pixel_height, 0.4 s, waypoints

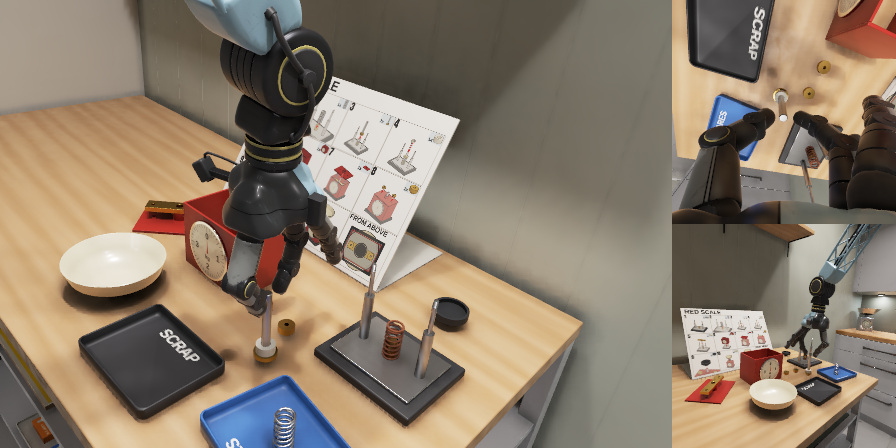R -44 398 539, 0 100 7, 49 -6 87, 24, tips 0 -24 176, 30 108 170, 0 23 177, -30 107 170. Camera 514, 5 49 87, 100 -9 0

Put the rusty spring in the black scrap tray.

R310254170499509500509t500495500i500516488m500503500r500515489
